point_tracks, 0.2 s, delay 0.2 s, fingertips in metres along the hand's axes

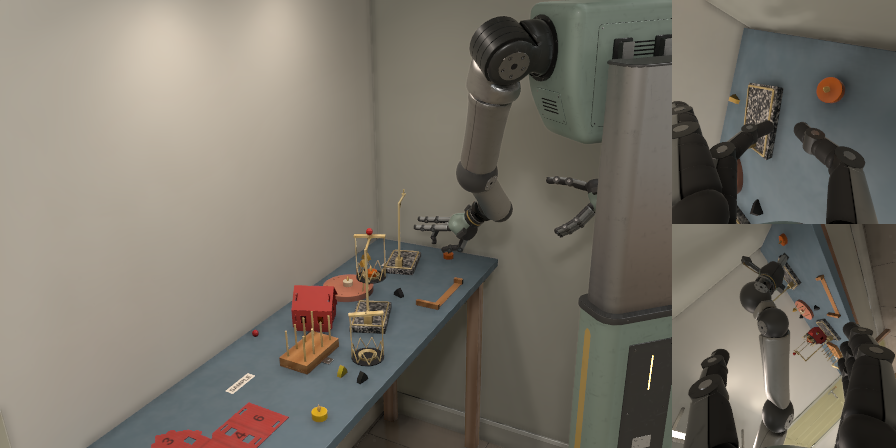R 598 -49 1752, -85 23 48, 8 95 -30, 126, tips 0 -75 145, 23 74 147, 0 74 147, -23 74 147. L 332 65 2055, -53 53 66, 77 63 10, 23, tips 0 21 144, 23 -100 131, 0 -20 146, -23 -100 131. Base. Camera 871, -5 -93 -35
0: (602.8, 193.6, 1.694)
1: (551.4, 179.6, 1.774)
2: (561.6, 230.5, 1.730)
3 thumb: (0.000, -0.075, 0.145)
4 index: (0.023, 0.074, 0.147)
5 middle: (0.000, 0.074, 0.147)
6 ring: (-0.023, 0.074, 0.147)
10: (464.6, 223.3, 1.976)
11: (444.7, 247.7, 2.058)
12: (434.6, 239.2, 2.053)
13 thumb: (0.000, 0.021, 0.144)
14 index: (0.023, -0.100, 0.131)
15 middle: (0.000, -0.020, 0.146)
16 ring: (-0.023, -0.100, 0.131)
base: (0.000, 0.000, 0.000)

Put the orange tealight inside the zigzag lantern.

0: (602.9, 193.5, 1.694)
1: (551.4, 179.6, 1.774)
2: (561.7, 230.5, 1.730)
10: (465.8, 219.3, 1.979)
11: (450.1, 243.6, 2.067)
12: (438.6, 238.5, 2.058)
14 index: (0.023, -0.104, 0.128)
16 ring: (-0.023, -0.104, 0.128)
